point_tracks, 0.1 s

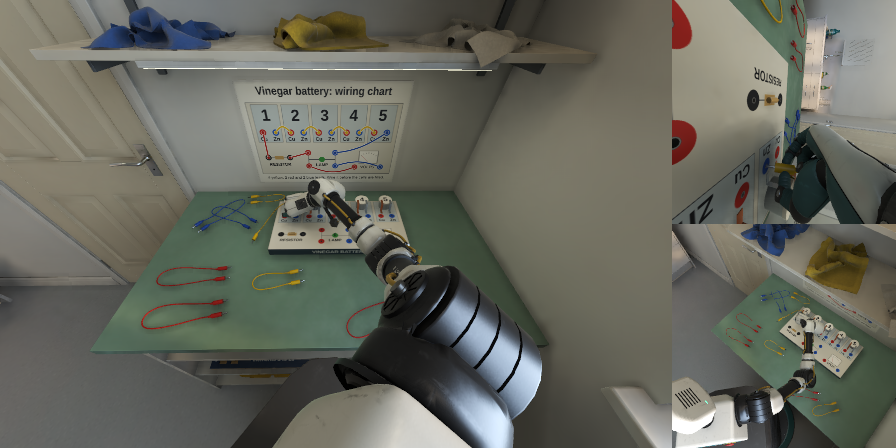R -173 -52 884, -38 1 92, -86 36 -36, 1, tips 15 35 106, 18 57 108, 6 45 63, -10 43 56, -22 42 51. Base. Head -50 45. Camera 1503, 1 -70 -71
0: (298.3, 207.8, 0.773)
1: (293.8, 209.0, 0.888)
2: (288.8, 210.9, 0.880)
3: (0.015, 0.035, 0.106)
4: (0.018, 0.057, 0.108)
5: (0.006, 0.045, 0.063)
6: (-0.010, 0.043, 0.056)
7: (-0.022, 0.042, 0.051)
base: (0.000, 0.000, 0.000)
head: (-0.881, 0.785)

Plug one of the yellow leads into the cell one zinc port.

0: (300.1, 208.6, 0.772)
1: (295.2, 209.8, 0.887)
2: (290.5, 211.5, 0.880)
3: (0.016, 0.043, 0.102)
4: (0.020, 0.049, 0.103)
5: (0.006, 0.044, 0.063)
7: (-0.021, 0.041, 0.051)
